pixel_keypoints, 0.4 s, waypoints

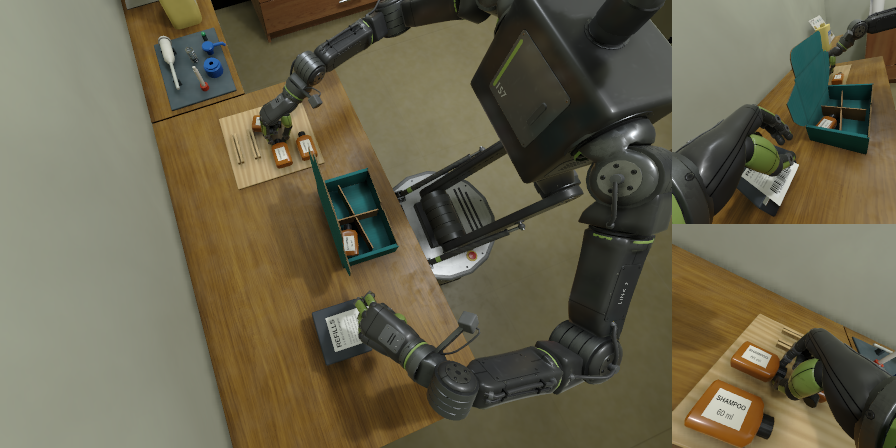R -171 -241 945, -6 59 80, -93 25 -26, 6, tips 16 30 124, 16 60 125, 7 44 72, -10 40 64, -21 39 58. L 85 168 681, -6 -12 99, 86 49 11, 17, tips 15 -31 124, 24 -63 125, 6 -63 125, -10 -40 66, -22 -39 59. Base. Camera 1631, -1 -31 -95

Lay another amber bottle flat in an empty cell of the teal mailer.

R437319495443373494438375496t501521493i503479492m500500496r500500496l501500496 L552655500t500500500i500500500m500500500r500500500l500500499 B500500500
